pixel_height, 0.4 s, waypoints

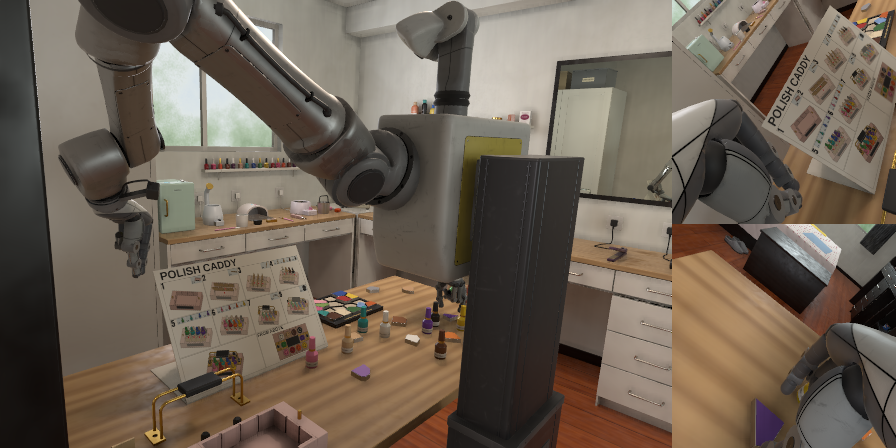R 398 533 1398, 3 100 -3, 73 -4 -68, 31, tips 13 18 134, 16 83 135, 7 47 80, -11 43 72. L -355 248 792, 0 100 3, 6 3 -100, 0, tips 17 -41 133, 20 -54 135, 7 -47 74, -11 -44 65. Base. Camera 579, 1 19 98, 100 -3 0

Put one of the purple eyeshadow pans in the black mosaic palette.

R449313018501500501501t500500500i500500500m500500500r500499499 L137267331500500500500t501496499i499497500m500500500r500500500 B500500500
